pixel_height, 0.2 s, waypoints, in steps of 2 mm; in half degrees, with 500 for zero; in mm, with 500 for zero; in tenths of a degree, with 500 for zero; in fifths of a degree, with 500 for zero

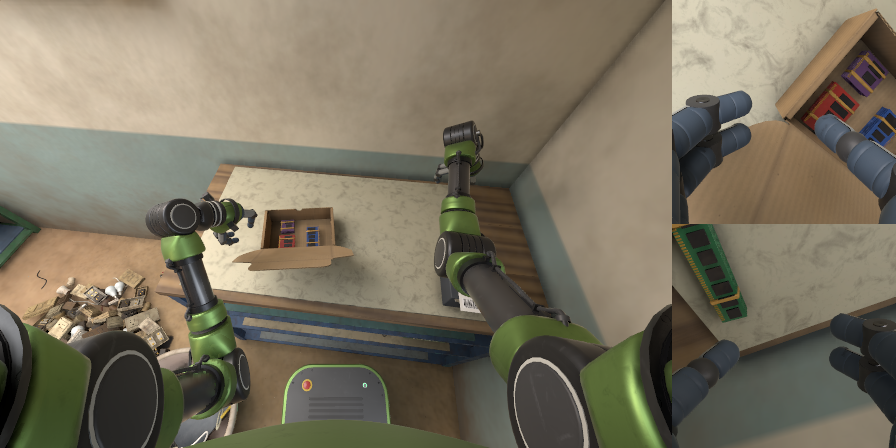R 401 676 632, -1 95 31, -93 -13 34, 57, tips 0 -37 145, 12 37 146, -12 37 146. L -271 628 397, -1 97 26, 77 -16 62, 40, tips 0 29 145, 12 -28 147, -12 -28 147. Base. Head 0 56. Camera 1670, 0 83 56, 100 0 0

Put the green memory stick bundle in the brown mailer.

R460193484480489492501t500500500i500500500m500500500 L241229521500500500501t500499500i500500500m500500500 B500500500 E501500
